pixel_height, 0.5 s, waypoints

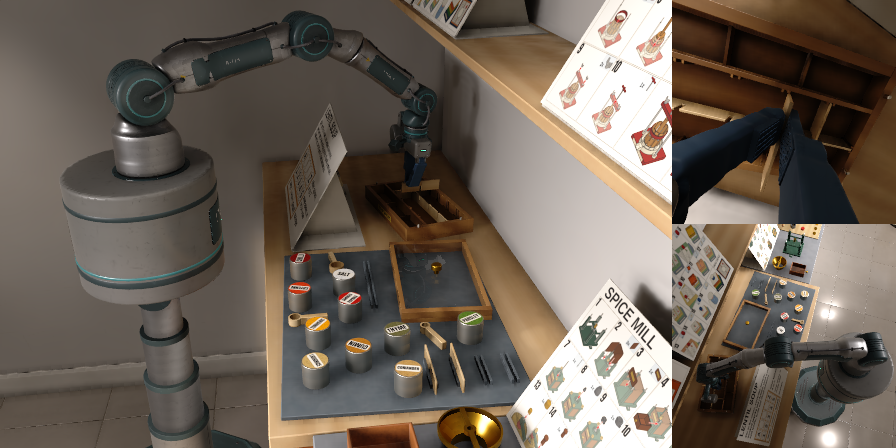R 183 769 1833, -7 100 3, -30 -5 95, 2. Base. Camera 847, -2 43 90, 100 4 0

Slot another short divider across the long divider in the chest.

R410188063500500500498 B500500500
